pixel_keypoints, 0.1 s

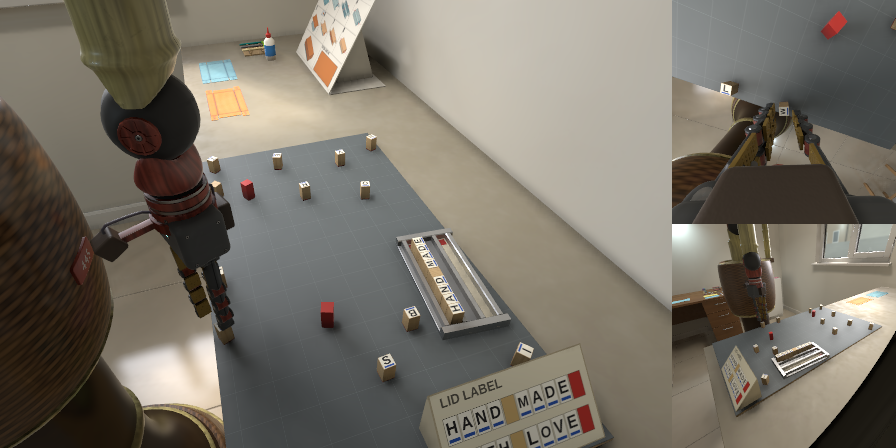R -161 113 551, 2 76 65, 65 48 -59, 28. Camera 522, -2 -76 -65

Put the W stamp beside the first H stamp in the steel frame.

R361538516
